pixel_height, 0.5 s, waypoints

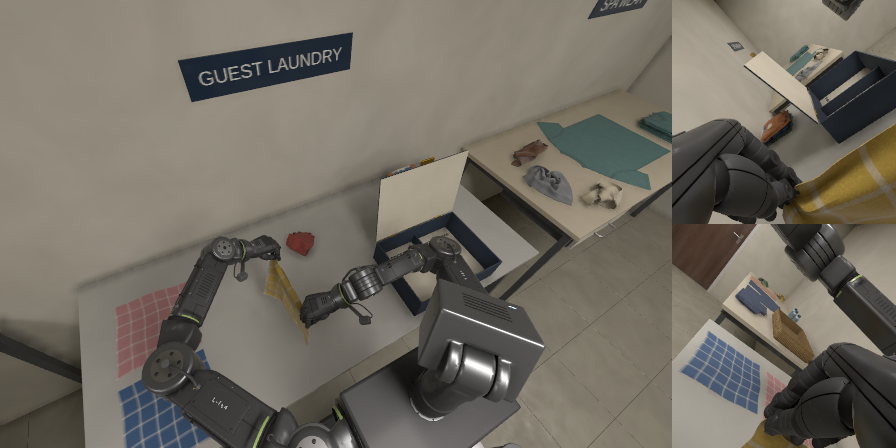R -35 813 320, -33 94 -9, -90 -34 -26, 0, tips 12 35 106, 18 42 106, 3 40 106, -10 38 102, -23 40 92. L -149 812 526, 27 95 16, -75 31 -59, 0, tips 12 -43 102, 19 -43 106, 3 -41 105, -11 -38 102, -23 -40 92. Base. Camera 1116, 4 77 64, 100 -5 0

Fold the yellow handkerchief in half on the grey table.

R302333261500500500500t502515495i499492497m500496498r500501500l500501500 L271267262500500500501t508465472i495528482m502512492r500500500l500500500 B500500500
